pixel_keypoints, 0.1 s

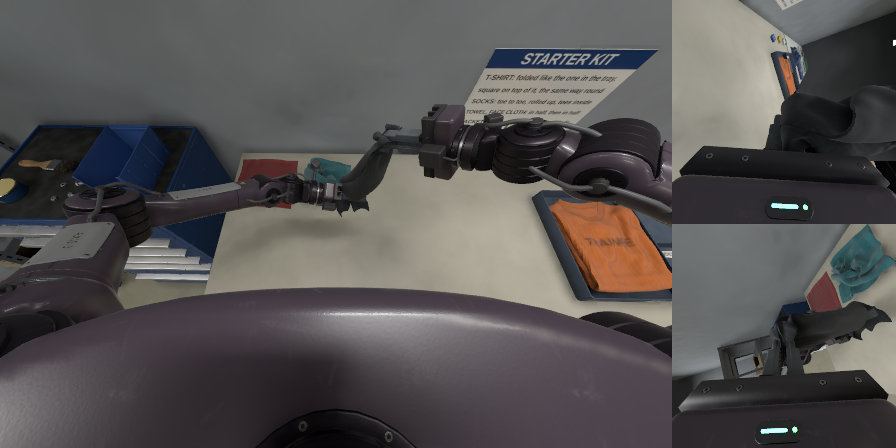R 108 -164 433, -72 -32 61, 32 64 70, 7. L 75 -74 668, 97 10 22, 23 -7 -97, 5. Base. Head 0 63. Camera 814, 0 -45 -89

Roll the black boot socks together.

R619386507555369511555383500 L485453500524460508523463494 B500500500 E500500
